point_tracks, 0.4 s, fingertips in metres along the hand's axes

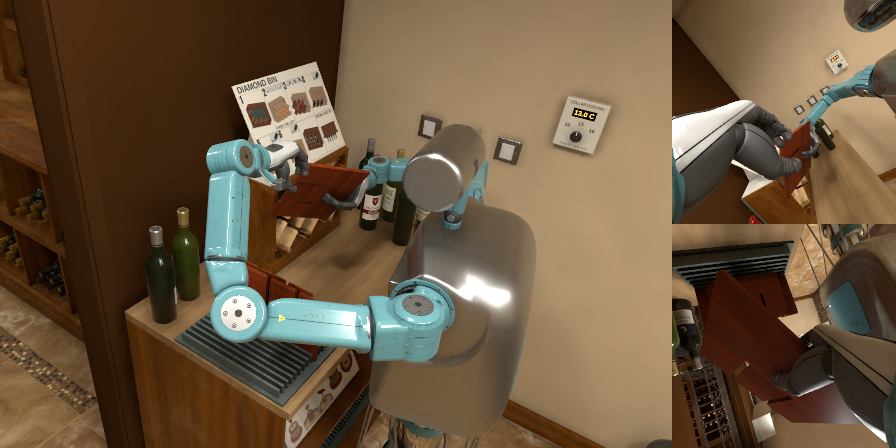R -25 -83 1470, -87 -7 -48, 17 88 -45, 4, tips 15 38 124, 21 56 125, 4 56 125. L -85 -99 1135, 26 52 81, -40 83 -40, 30, tips 15 -24 125, 22 -69 126, 4 -69 125. Base. Camera 1053, 10 -85 -52
0: (361.9, 198.0, 1.528)
1: (325.4, 190.3, 1.476)
2: (326.8, 197.5, 1.465)
3 thumb: (0.015, 0.038, 0.124)
4 index: (0.021, 0.056, 0.125)
5 middle: (0.004, 0.056, 0.125)
10: (277.1, 142.8, 1.037)
11: (291.4, 187.1, 1.125)
12: (301.1, 169.2, 1.145)
13 thumb: (0.015, -0.024, 0.125)
14 index: (0.022, -0.069, 0.126)
15 middle: (0.004, -0.069, 0.125)
base: (0.000, 0.000, 0.000)

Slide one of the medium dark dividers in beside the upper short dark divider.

0: (372.5, 178.1, 1.565)
1: (334.3, 179.8, 1.533)
2: (336.2, 185.1, 1.523)
3 thumb: (0.017, 0.055, 0.117)
4 index: (0.020, 0.046, 0.121)
5 middle: (0.004, 0.050, 0.122)
10: (277.3, 142.7, 1.037)
11: (291.4, 187.2, 1.125)
12: (301.2, 169.1, 1.145)
14 index: (0.021, -0.070, 0.126)
15 middle: (0.004, -0.070, 0.126)
